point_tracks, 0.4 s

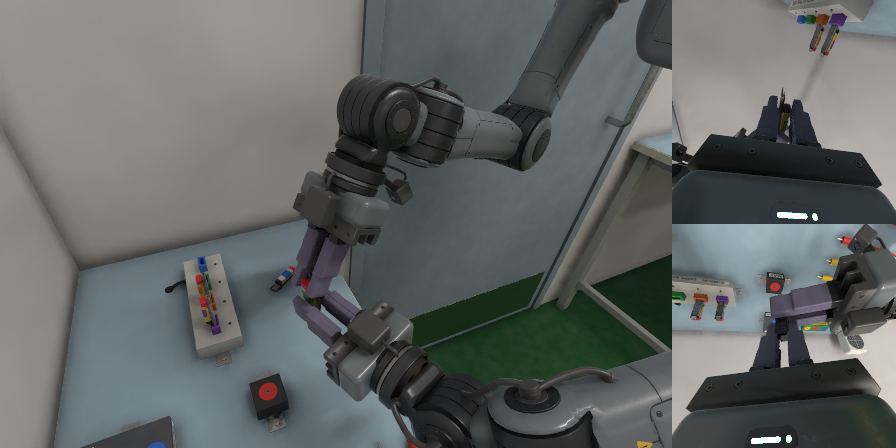R -30 68 461, -36 90 25, 70 44 -56, 16. L -30 98 484, -71 -44 56, -71 51 -49, 20. Base. Camera 547, 2 -79 -61
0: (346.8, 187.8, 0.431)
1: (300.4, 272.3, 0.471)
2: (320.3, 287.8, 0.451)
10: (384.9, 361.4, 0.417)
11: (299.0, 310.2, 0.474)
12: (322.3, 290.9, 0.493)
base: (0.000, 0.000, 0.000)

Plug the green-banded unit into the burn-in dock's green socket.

0: (343.4, 186.2, 0.433)
1: (301.6, 273.5, 0.469)
2: (312.6, 282.1, 0.458)
10: (388.1, 364.4, 0.414)
11: (296.2, 316.8, 0.467)
12: (329.1, 289.2, 0.495)
